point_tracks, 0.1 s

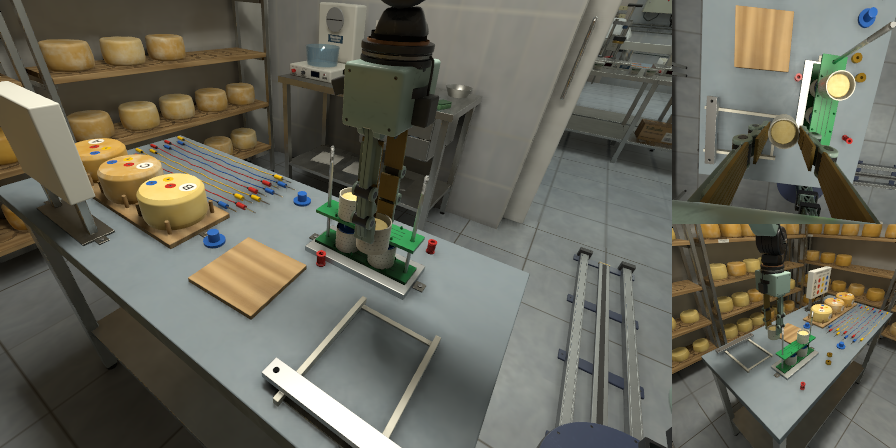R 66 -10 564, -4 83 56, 57 -44 69, 56. Base. Camera 496, 6 -82 -56
0: (383.3, 149.0, 0.496)
1: (362.9, 227.6, 0.537)
2: (385.4, 207.9, 0.590)
base: (0.000, 0.000, 0.000)

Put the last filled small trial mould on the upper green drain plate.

0: (387.1, 135.5, 0.522)
1: (366.5, 210.8, 0.564)
2: (386.9, 194.2, 0.615)
